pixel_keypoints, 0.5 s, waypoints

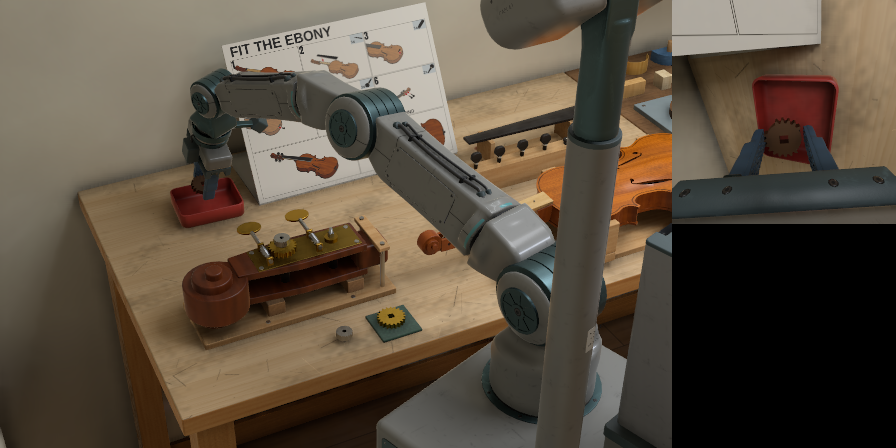R -242 -76 2059, -18 64 74, 38 74 -55, 44. Base. Camera 1173, -3 -82 -57

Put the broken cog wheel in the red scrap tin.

R375390508365440506374472509 B500500500
